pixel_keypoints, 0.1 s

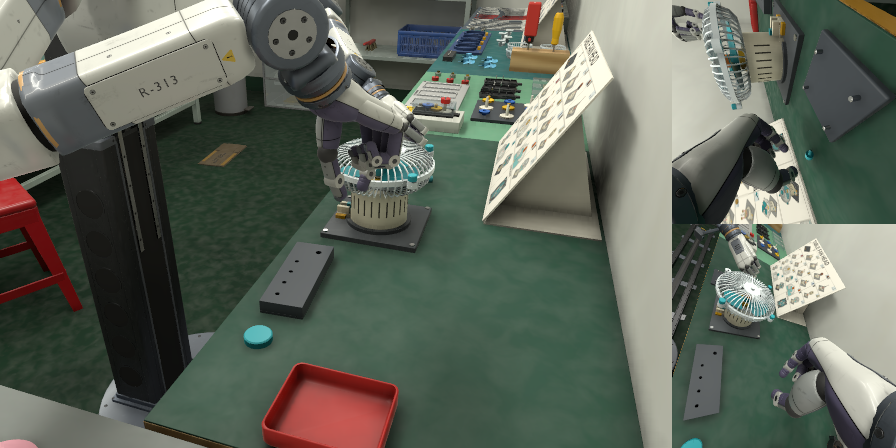R 19 -46 643, 0 88 48, 75 -31 58, 10, tips 15 29 124, 15 64 125, 7 43 74, -10 40 66, -21 39 60. L 173 -130 1091, 79 56 24, 7 -47 88, 12, tips 15 -28 125, 16 -66 125, 6 -43 74, -10 -40 66, -22 -39 60. Base. Camera 459, 0 -88 -48

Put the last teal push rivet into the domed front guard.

R517287500505446498525434502t500500500i500500500m500500500r500501499l500500500 L547336493586395502587406497t500501500i499499500m500500500r500499499l500500500 B500500500
